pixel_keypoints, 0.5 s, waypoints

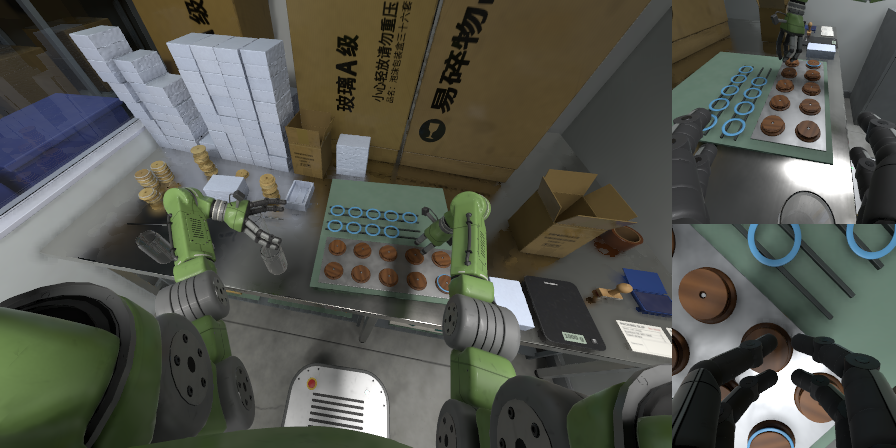R 315 75 806, -14 46 88, 80 -47 38, 11, tips 19 -13 146, 18 14 146, -18 14 146, -18 -14 146. L -176 -2 687, 91 22 34, 4 79 -61, 126, tips 19 73 146, 18 -73 147, -18 -73 147, -18 73 147. Base. Camera 1520, 0 -61 -79

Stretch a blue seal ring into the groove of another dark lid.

R576492552563505565568504552t500500501i500498501m500499501r500501500 L401484499439527500445471500t500500500i500500500m500500500r500500500 B500499500
